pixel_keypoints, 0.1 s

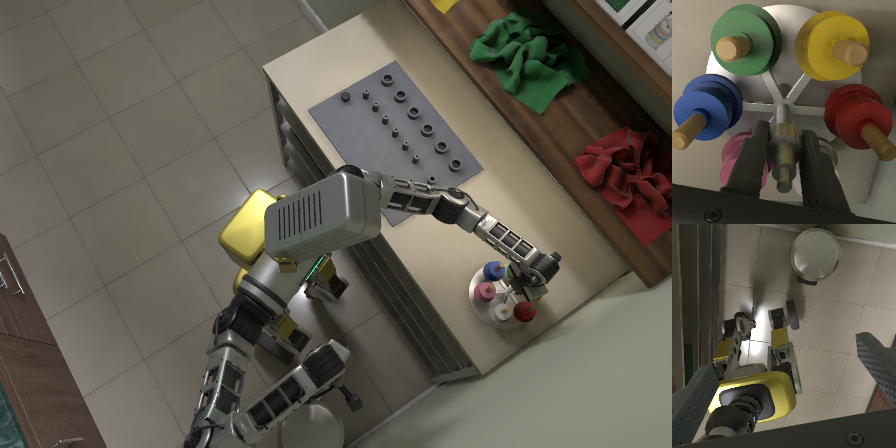R -22 319 1151, -1 32 95, -57 77 -27, 110. L 524 181 1557, -1 33 95, 40 87 -30, 24. Base. Camera 1666, 1 -32 -95

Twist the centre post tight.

R489714500507682500472759500 L692578503680600504675584502 B500500500
